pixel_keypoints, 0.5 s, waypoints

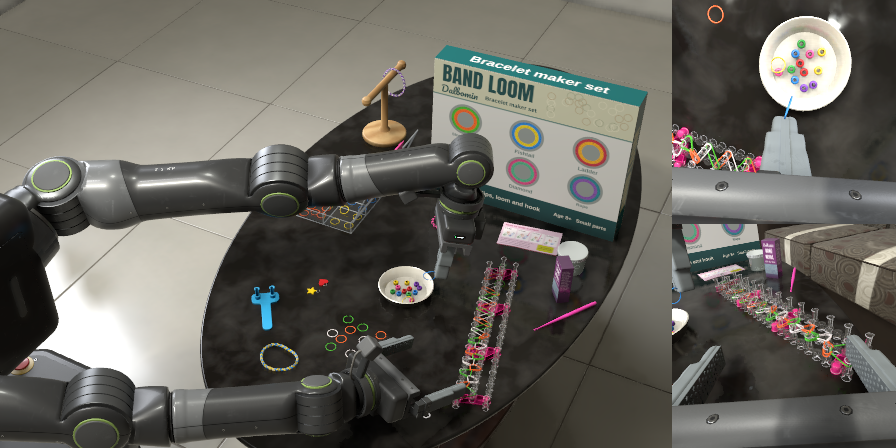R 141 212 1452, 80 -17 58, 58 50 -65, 110. L 172 74 1581, -14 81 57, 0 -57 82, 0. Camera 1123, -3 -77 -63

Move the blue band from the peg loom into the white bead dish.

R531743500566673500621751500 L614490516591570515592582516
